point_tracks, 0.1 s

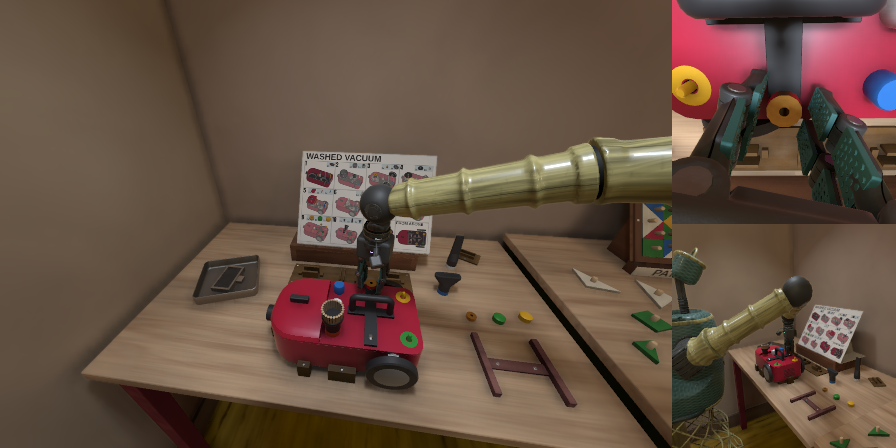R 96 153 642, 1 85 52, -91 -21 36, 38. Base. Camera 625, 0 -85 -52
0: (374.3, 243.8, 0.579)
1: (381.2, 282.9, 0.632)
2: (360.6, 276.5, 0.652)
base: (0.000, 0.000, 0.000)

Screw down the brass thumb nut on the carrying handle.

0: (374.5, 244.2, 0.580)
1: (381.5, 279.7, 0.643)
2: (360.2, 280.2, 0.642)
